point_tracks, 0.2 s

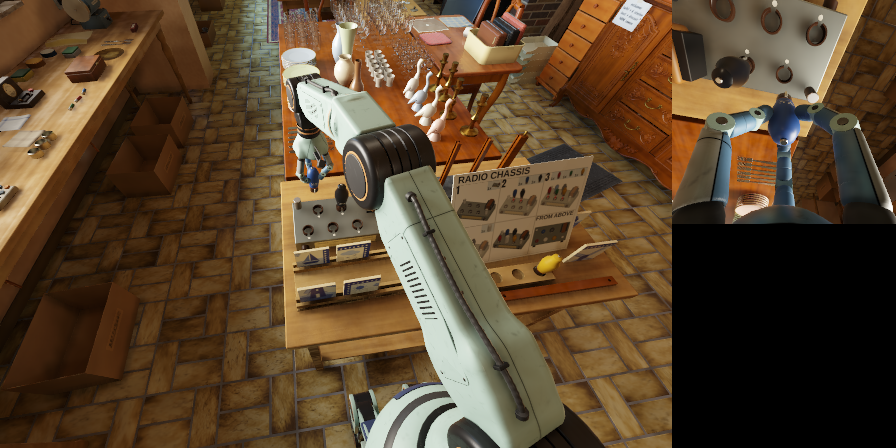R -69 -148 817, 0 59 81, -99 -12 9, 30, tips 0 -23 146, 19 11 147, -21 12 146. Base. Camera 769, 0 -59 -81
0: (309.2, 140.6, 0.719)
1: (320.3, 174.7, 0.814)
2: (304.0, 172.9, 0.819)
3: (0.000, -0.023, 0.146)
4: (0.019, 0.011, 0.147)
5: (-0.021, 0.012, 0.146)
base: (0.000, 0.000, 0.000)

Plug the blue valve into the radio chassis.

0: (309.7, 144.2, 0.730)
1: (318.2, 177.2, 0.825)
2: (307.1, 176.0, 0.828)
3: (0.000, -0.011, 0.141)
4: (0.004, 0.002, 0.139)
5: (-0.006, 0.003, 0.139)
